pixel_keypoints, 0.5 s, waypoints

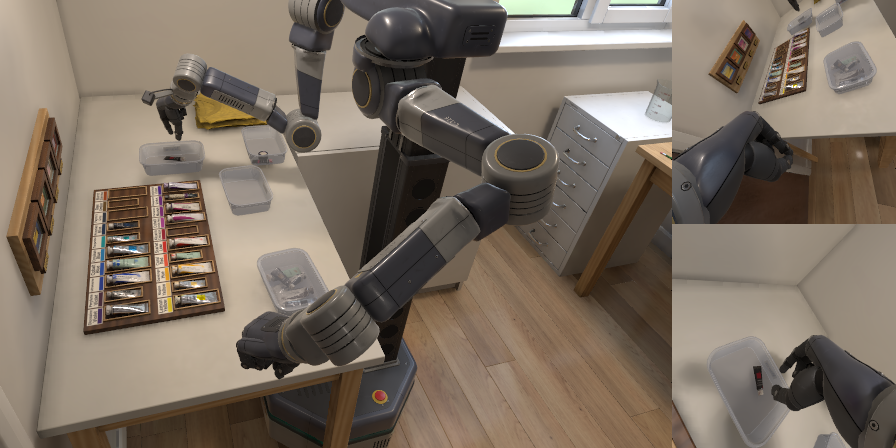R -435 -245 1380, -3 74 67, -71 -49 51, 11, tips 15 28 124, 16 65 125, 6 43 74, -10 41 65, -21 39 59. L -88 213 764, -9 77 63, 74 47 -48, 0, tips 14 -39 123, 19 -49 125, 7 -44 68, -10 -41 61, -21 -40 55. Base. Camera 804, 9 -77 -63

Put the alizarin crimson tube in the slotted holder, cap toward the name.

R335303505340368500341361502t500506499i500495499m500500499r500500500l500500498 L442631500446719498434704501t500497499i500497500m500501501r500500500l500500500 B500500500
